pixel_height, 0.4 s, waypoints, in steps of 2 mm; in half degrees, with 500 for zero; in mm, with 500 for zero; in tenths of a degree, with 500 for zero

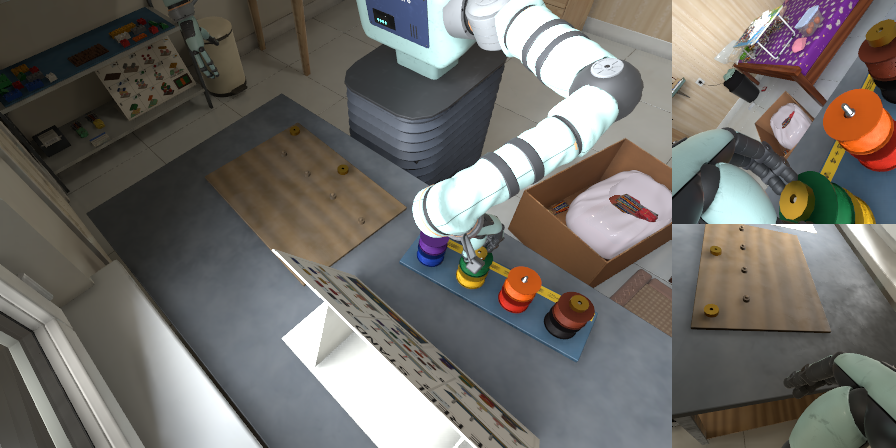R -363 599 1019, 30 89 33, 2 34 -94, 81, tips 13 -10 103, 18 89 104, 3 90 105. L 212 653 418, 0 100 -1, -85 -1 -52, 33, tips 13 -17 104, 20 -62 105, 6 -62 105. Base. Camera 1500, -6 80 60, 100 7 0

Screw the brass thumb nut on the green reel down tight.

R214057451t500500500i500500500m500500500 L477251423501413500498t500498500i500503500m500502500 B500500500
